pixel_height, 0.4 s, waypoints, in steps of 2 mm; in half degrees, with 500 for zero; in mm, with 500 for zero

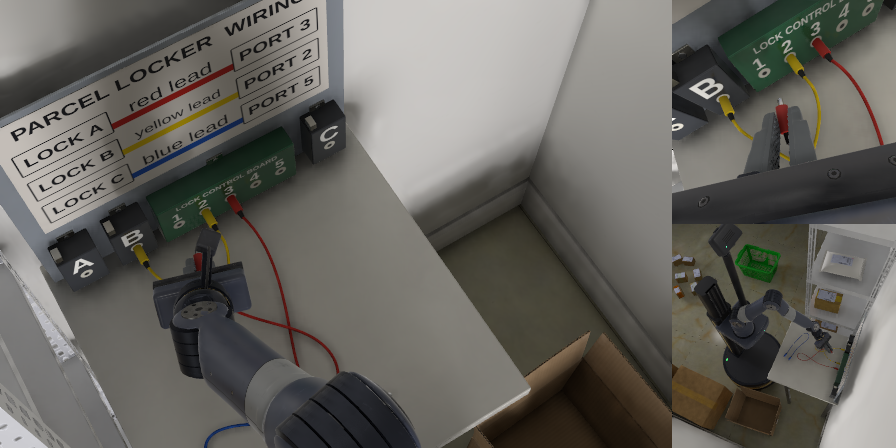R -189 1242 512, -16 71 68, 97 -1 24, 11. Camera 2192, -1 91 42, 100 1 0

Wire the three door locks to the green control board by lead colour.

R114300463500473501489
